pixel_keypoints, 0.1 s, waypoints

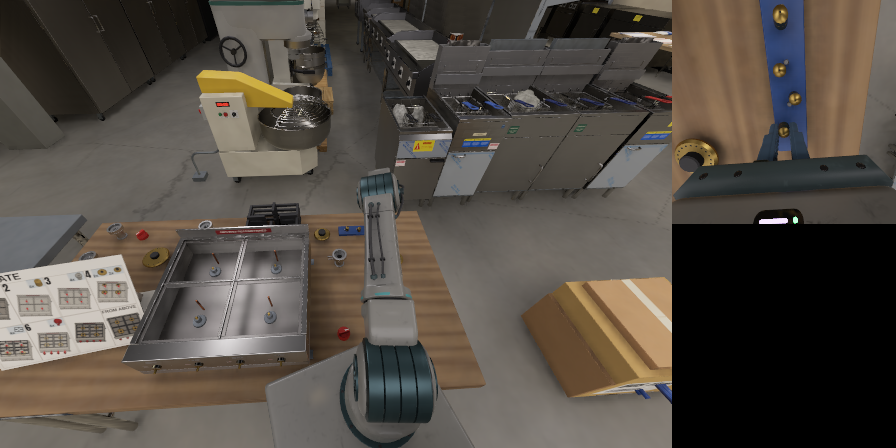R 183 13 1115, -2 69 73, -5 -73 69, 15. Base. Head -21 46. Camera 854, 0 -69 -72

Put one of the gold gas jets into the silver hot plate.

R545445417542482428540478420 B500500500
